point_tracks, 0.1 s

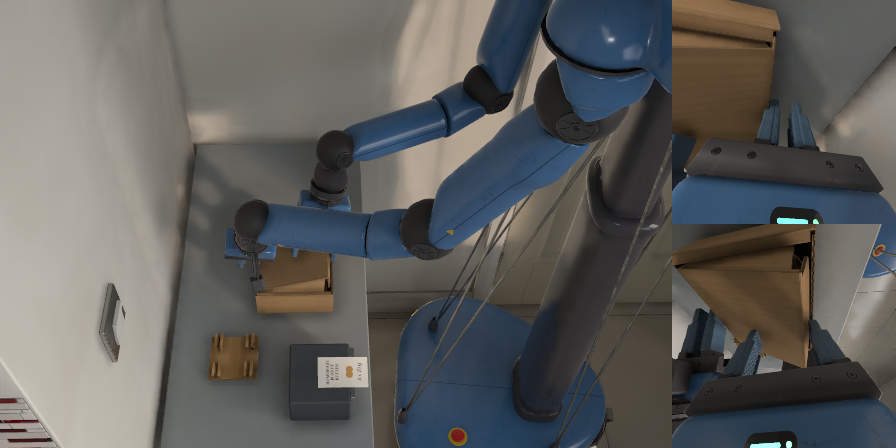R -43 52 1567, -19 84 51, 98 11 19, 66. L -177 73 1597, -15 34 93, -99 -8 -13, 17. Base. Camera 1370, 0 -61 -79
0: (324.6, 197.7, 1.505)
1: (291.6, 247.0, 1.559)
2: (334.5, 251.7, 1.575)
10: (250.4, 240.1, 1.486)
11: (238.0, 258.7, 1.595)
12: (256.3, 260.0, 1.600)
base: (0.000, 0.000, 0.000)

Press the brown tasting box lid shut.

0: (332.7, 199.3, 1.502)
1: (297.7, 247.3, 1.556)
2: (339.7, 252.9, 1.574)
10: (250.3, 239.9, 1.486)
11: (237.9, 258.6, 1.595)
12: (256.2, 259.9, 1.600)
